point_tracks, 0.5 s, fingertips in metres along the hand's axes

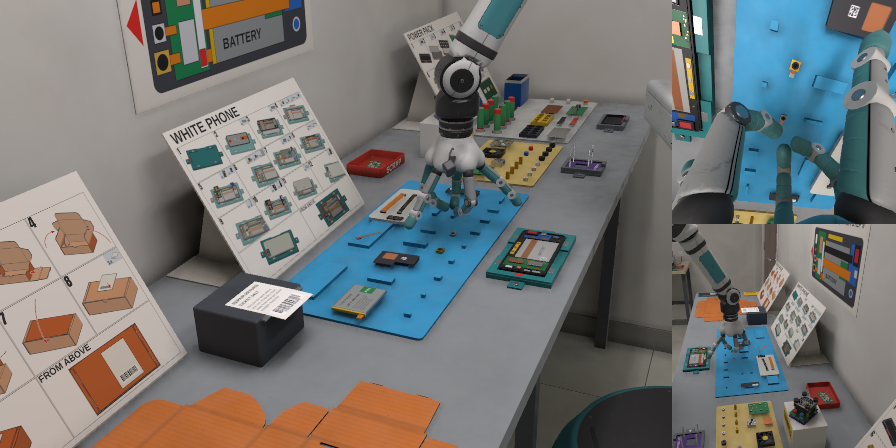R 216 -22 1350, 3 92 39, -37 -35 86, 16, tips 0 -16 133, 109 -35 133, 9 13 133, -9 13 133, -112 -36 129. Base. Camera 576, -6 -92 -39
0: (454.1, 148.7, 1.303)
1: (457.2, 214.4, 1.334)
2: (447.2, 207.8, 1.366)
3 thumb: (0.000, -0.016, 0.133)
4 index: (0.109, -0.035, 0.133)
5 middle: (0.009, 0.013, 0.133)
6 ring: (-0.009, 0.013, 0.133)
7 little: (-0.112, -0.036, 0.129)
base: (0.000, 0.000, 0.000)

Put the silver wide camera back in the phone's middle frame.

0: (454.0, 167.5, 1.317)
1: (457.1, 232.1, 1.348)
2: (447.1, 225.1, 1.379)
4 index: (0.112, -0.036, 0.130)
5 middle: (0.009, 0.013, 0.132)
